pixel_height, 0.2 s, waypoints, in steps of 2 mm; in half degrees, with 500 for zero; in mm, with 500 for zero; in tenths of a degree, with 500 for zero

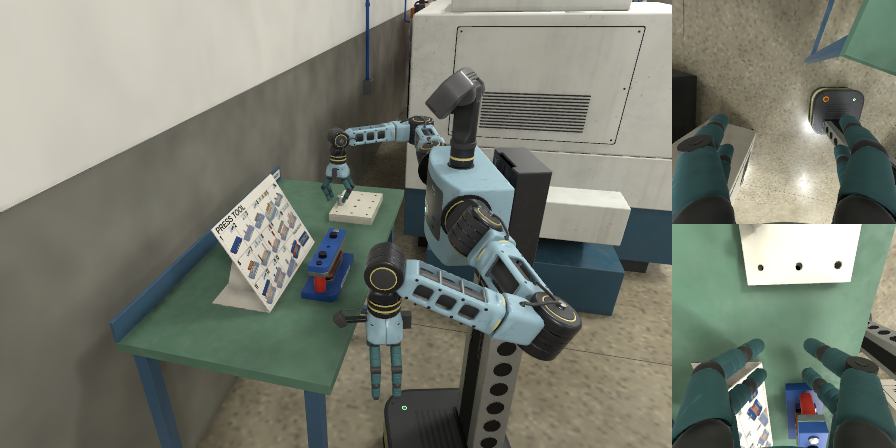R -13 729 1582, -3 100 -6, 96 1 -29, 40, tips 19 -28 131, 19 28 131, -19 28 131, -19 -28 131. L 71 657 657, 0 100 0, -1 0 100, 112, tips 19 66 131, 19 -66 131, -19 -66 131, -19 66 131. Base. Camera 1738, -1 47 88, 100 3 0

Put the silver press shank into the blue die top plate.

R338192502501475499501t500499500i500501500m500500500r500500499 L382363540 B500500500
